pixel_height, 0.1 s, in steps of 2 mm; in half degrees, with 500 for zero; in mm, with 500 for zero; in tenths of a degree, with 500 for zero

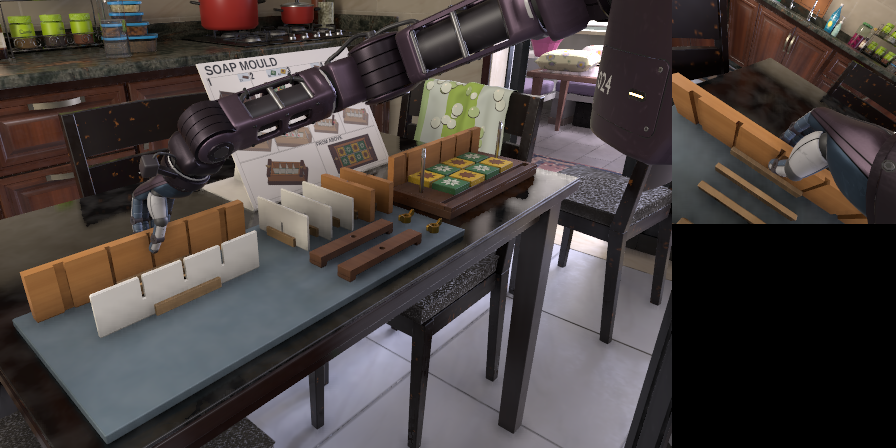R -275 340 681, -17 97 -19, -75 0 66, 14, tips 13 25 105, 17 52 106, 4 51 106, -10 52 103, -23 55 92. Base. Camera 1166, 0 42 91, 100 1 0

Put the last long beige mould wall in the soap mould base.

R148241413500500500486t500505500i500493500m500494500r500494499l500495500 B500500500
